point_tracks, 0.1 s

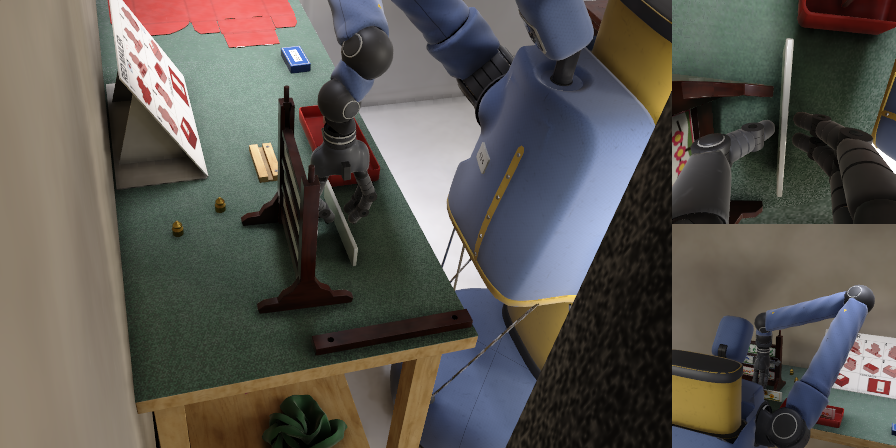R 9 -24 1466, 1 73 69, 96 -19 19, 23, tips 0 -24 176, 15 22 178, -15 22 178. Base. Camera 1010, 6 -74 -67
0: (339.0, 163.7, 1.384)
1: (328.9, 212.9, 1.462)
2: (349.7, 208.8, 1.470)
3: (0.000, -0.024, 0.176)
4: (0.015, 0.022, 0.178)
5: (-0.015, 0.022, 0.178)
base: (0.000, 0.000, 0.000)

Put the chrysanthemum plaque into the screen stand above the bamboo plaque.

0: (339.5, 166.4, 1.388)
1: (331.1, 215.0, 1.467)
2: (348.3, 211.6, 1.473)
3: (0.000, -0.020, 0.176)
4: (0.015, 0.017, 0.178)
5: (-0.015, 0.018, 0.178)
